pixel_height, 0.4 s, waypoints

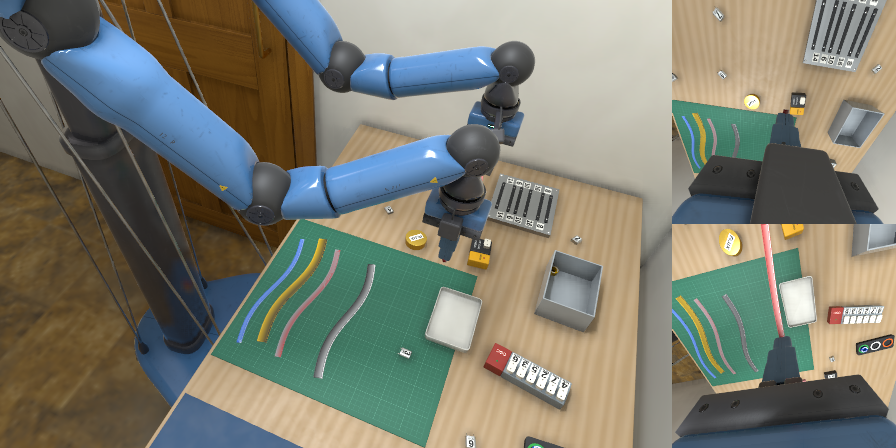R 194 682 550, 0 100 0, 90 0 -43, 0. L 303 682 784, 0 100 0, 90 0 -43, 0. Base. Camera 907, 0 74 67, 100 0 0

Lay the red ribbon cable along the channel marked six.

R446249225 L482161224 B547568512
